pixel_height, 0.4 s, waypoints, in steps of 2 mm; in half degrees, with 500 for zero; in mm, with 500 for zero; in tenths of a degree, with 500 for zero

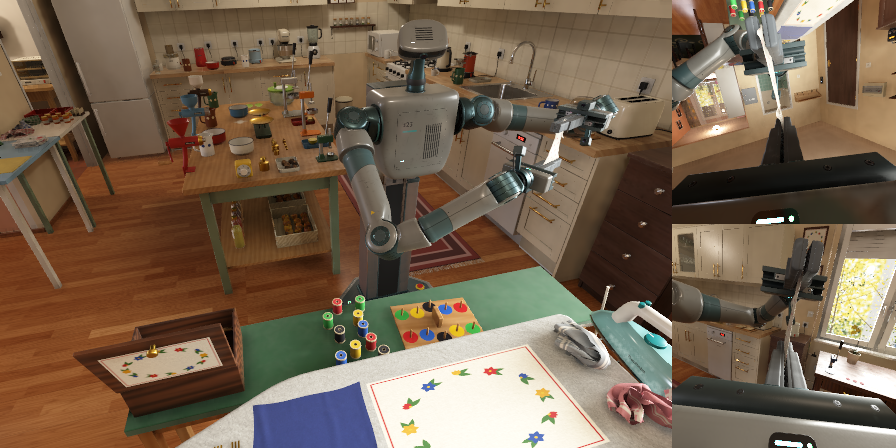R 631 443 1004, 81 -1 58, 58 0 -81, 2. L 585 325 967, -81 0 -59, 59 0 -81, 2. Base. Camera 1633, -2 54 84, 100 3 0

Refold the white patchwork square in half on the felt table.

R553162593500500502498 L557123658499500499498 B500500500
